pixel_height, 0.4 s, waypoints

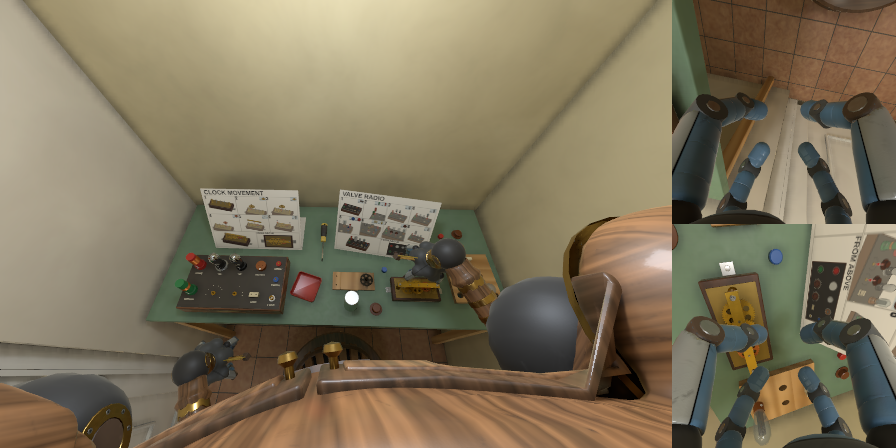R 319 813 339, 8 96 28, 78 -24 57, 60, tips 0 -40 179, 39 0 179, 0 40 178, -40 -1 179. L -419 956 37, -18 98 12, 78 22 -59, 59, tips 0 40 179, 39 0 179, 0 -39 179, -39 0 179. Base. Camera 991, 0 84 54, 100 0 0

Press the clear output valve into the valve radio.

R456273174486536504499t500500500i500500500m500500500r499500499 L220357035500500500501t500500500i500500500m500500500r500500500 B500500500
